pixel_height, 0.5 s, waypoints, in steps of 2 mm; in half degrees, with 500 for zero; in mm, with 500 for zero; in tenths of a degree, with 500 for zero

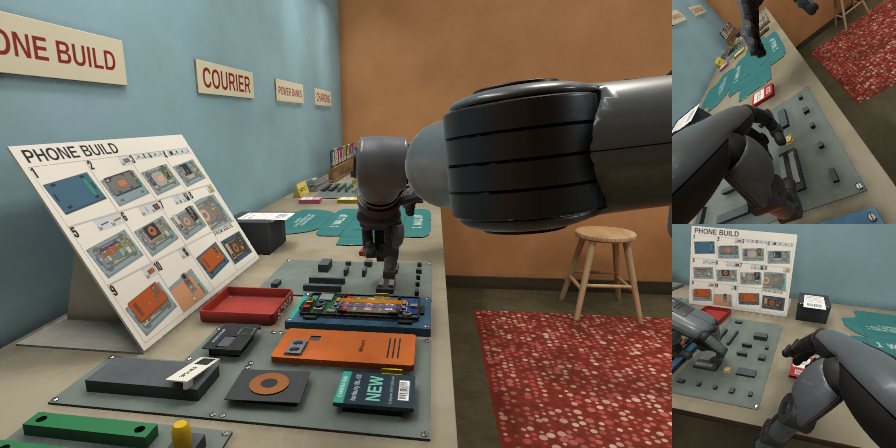R 197 173 940, -18 85 -50, -94 0 33, 96, tips 17 -13 122, 29 106 123, 6 107 125, -18 107 121. L 80 253 769, 1 100 0, -3 0 -100, 26, tips 17 -17 108, 27 -75 110, 6 -44 75, -13 -40 67. Base. Camera 1083, -1 21 98, 100 3 0

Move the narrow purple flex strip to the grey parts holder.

Rt500500500i500500500r500500500 L390270420501472500480t500487500i498514499m500499500r500500500 B500500500
